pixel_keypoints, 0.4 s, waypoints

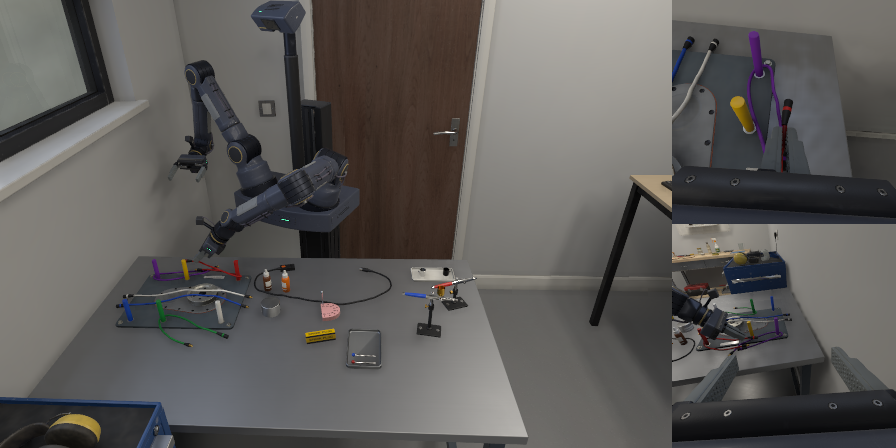R -617 -187 1860, -16 75 -65, -98 -7 16, 110. L -505 125 1665, -68 61 40, 6 -49 87, 5. Base. Camera 972, -3 -87 -49

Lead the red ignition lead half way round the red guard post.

R359401500363431500334429500 L377530517359557514358560519 B500500500
